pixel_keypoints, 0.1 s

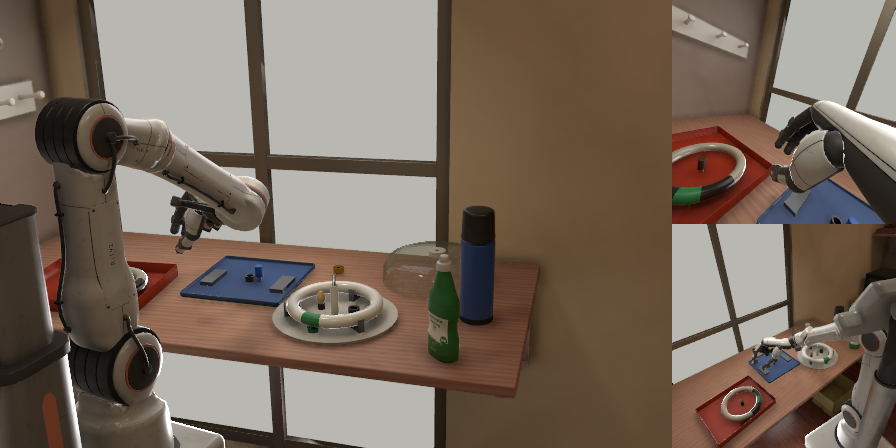R -335 28 1687, -48 65 58, -14 -72 68, 30, tips 21 41 177, 34 92 178, 9 92 178, -14 57 94, -30 56 85. Base. Camera 1433, -3 -95 -31

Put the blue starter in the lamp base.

R388457505368526503369506503t500500500r500500500l500500500 B500500500
